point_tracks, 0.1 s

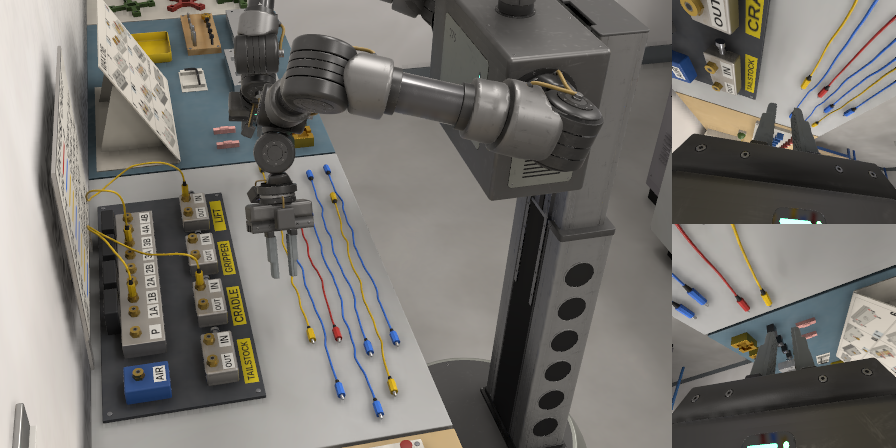R -186 -208 1994, -14 42 89, -99 1 -16, 21. L -92 82 1584, 8 99 12, 95 -11 31, 21. Base. Camera 1135, 1 -81 -59
0: (254.7, 99.8, 1.887)
1: (260.6, 129.4, 1.997)
2: (242.1, 129.2, 1.991)
10: (277.3, 201.8, 1.570)
11: (294.2, 267.8, 1.590)
12: (271.6, 270.7, 1.577)
base: (0.000, 0.000, 0.000)

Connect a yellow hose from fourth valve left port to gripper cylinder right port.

0: (260.5, 118.7, 1.908)
1: (265.7, 139.3, 2.025)
2: (247.5, 140.6, 2.018)
10: (290.0, 224.3, 1.594)
11: (309.8, 289.7, 1.598)
12: (287.0, 292.9, 1.588)
